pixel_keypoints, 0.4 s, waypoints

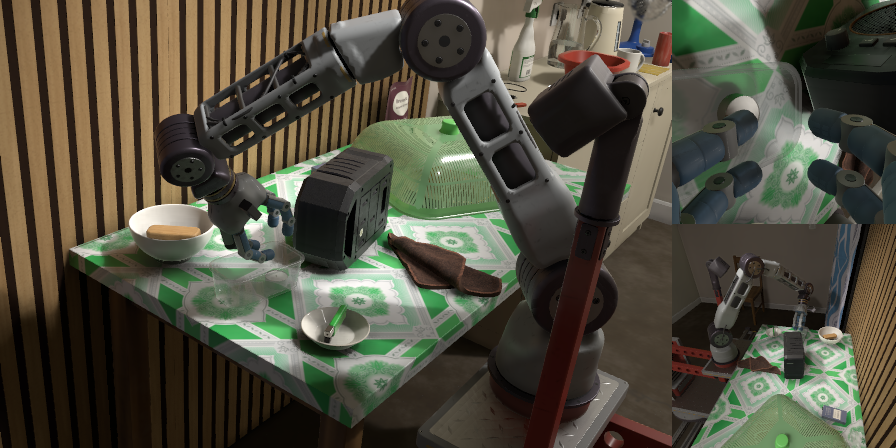R -109 21 1233, 40 49 78, 60 -78 18, 30, tips 18 -23 147, 18 23 146, -18 23 146, -18 -23 146. Base. Camera 1413, 8 -90 -43

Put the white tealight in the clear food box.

R407430482436505484452473483t500501500i500500500m500500500r500499500 B500500500
